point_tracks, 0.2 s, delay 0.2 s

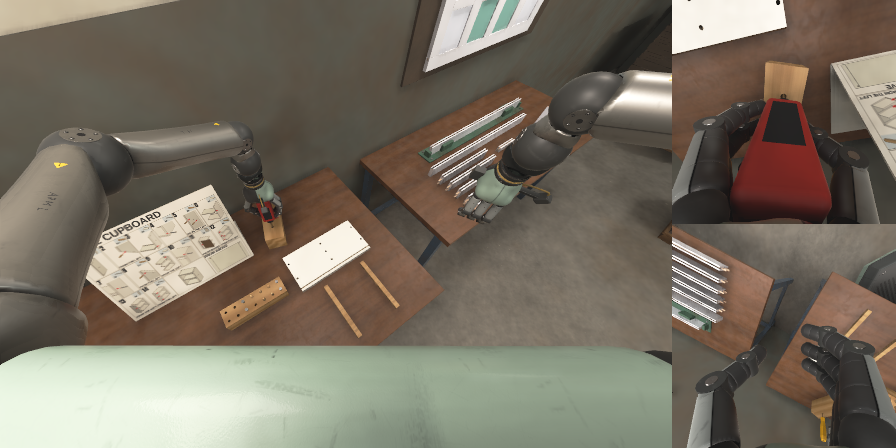R 350 -53 616, 8 31 95, -43 87 -25, 39, tips 0 -29 145, 23 28 147, 0 28 147, -23 28 147. L -242 -45 850, -1 52 85, -95 27 -18, 35, tips 0 24 144, 23 -28 147, 0 -29 146, -23 12 137. Base. Head 0 57. Camera 854, 0 -54 -84
0: (500.8, 179.0, 0.503)
1: (477.5, 192.1, 0.623)
2: (470.6, 212.1, 0.609)
3: (0.000, -0.029, 0.145)
4: (0.023, 0.028, 0.147)
5: (0.000, 0.028, 0.147)
6: (-0.023, 0.028, 0.147)
10: (256.1, 187.7, 0.748)
11: (257.2, 212.2, 0.845)
12: (273.1, 208.0, 0.855)
13: (0.000, 0.024, 0.144)
14: (0.023, -0.028, 0.147)
15: (0.000, -0.029, 0.146)
16: (-0.023, 0.012, 0.137)
base: (0.000, 0.000, 0.000)
head: (0.001, 1.000)

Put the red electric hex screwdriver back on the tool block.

0: (500.9, 179.1, 0.502)
1: (477.6, 192.1, 0.623)
2: (470.7, 212.2, 0.608)
3: (0.000, -0.030, 0.145)
10: (257.2, 190.9, 0.760)
11: (260.3, 214.0, 0.858)
12: (271.8, 211.0, 0.865)
13: (0.000, -0.012, 0.125)
14: (0.023, -0.001, 0.138)
15: (0.000, 0.000, 0.136)
